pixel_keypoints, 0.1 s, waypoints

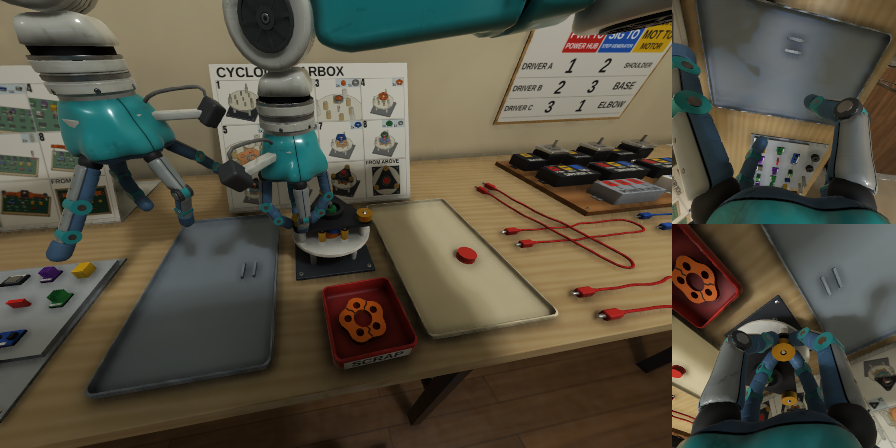R -53 -8 327, 0 78 62, -33 -59 74, 19, tips 0 -17 122, 16 0 123, 0 16 123, -16 0 123. L -215 -18 281, -1 79 62, 91 26 -33, 62, tips 0 37 123, 96 0 108, 0 -38 123, -95 0 110. Base. Head -10 38. Camera 291, 0 -79 -62

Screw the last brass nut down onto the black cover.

R455363495462497512467483482t500513493i482500490m500482490r518500490 L270317498350489500310466497t500500500i500500500m500500500r498500498 B500500500
